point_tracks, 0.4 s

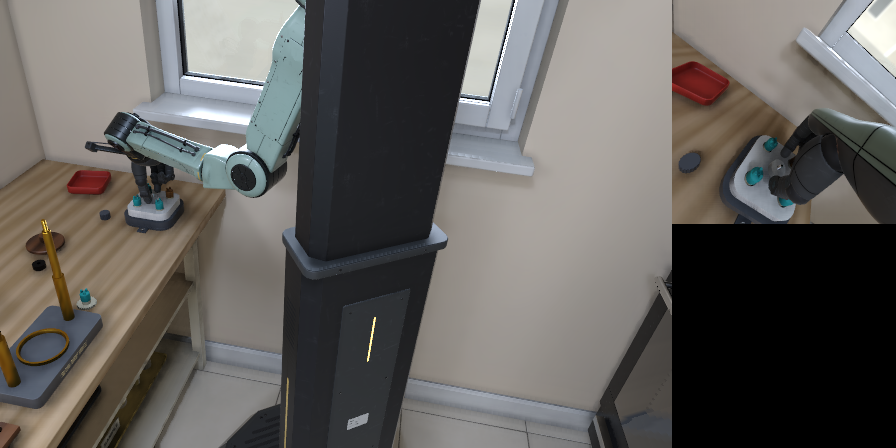R -488 -86 1431, -8 83 56, 16 -54 82, 20, tips 20 29 149, 20 84 150, 8 53 89, -14 48 80. Base. Camera 841, 8 -83 -56
0: (146.4, 150.1, 1.364)
1: (148.3, 194.6, 1.414)
2: (155.0, 187.1, 1.448)
3: (0.020, 0.029, 0.149)
4: (0.020, 0.084, 0.150)
5: (0.008, 0.053, 0.089)
6: (-0.014, 0.048, 0.080)
base: (0.000, 0.000, 0.000)

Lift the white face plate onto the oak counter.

0: (146.8, 153.3, 1.369)
1: (148.6, 197.5, 1.419)
2: (155.3, 189.9, 1.453)
3: (0.019, 0.029, 0.149)
4: (0.020, 0.083, 0.150)
6: (-0.014, 0.048, 0.079)
